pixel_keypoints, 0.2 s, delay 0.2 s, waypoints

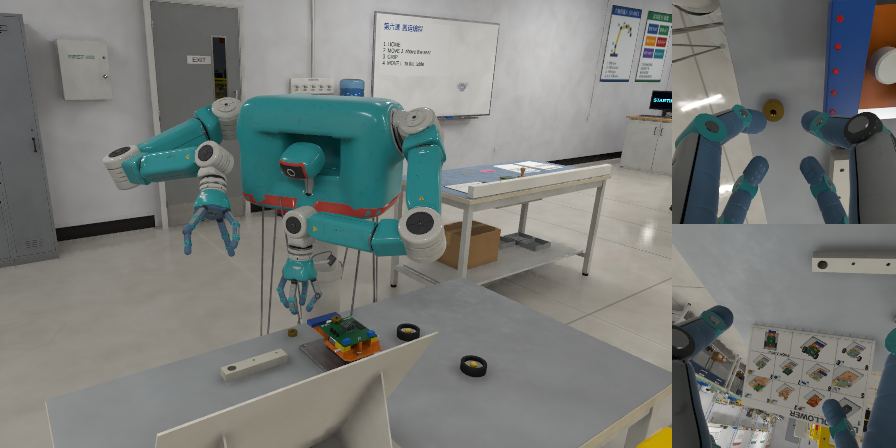R -274 49 1093, 4 94 -35, 96 -14 -25, 96, tips 0 -55 123, 96 0 109, 0 55 123, -93 0 112. L -93 200 1234, -5 96 27, 96 12 -24, 39, tips 0 26 124, 26 0 123, 0 -26 123, -27 0 123. Base. Camera 1498, 2 -95 -30

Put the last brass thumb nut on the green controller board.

R377457499350537500399526499t500500500i498500501m500501500r497500497 L456553505467619516447621499t500501499i500500500m500499500r501500500 B500500500
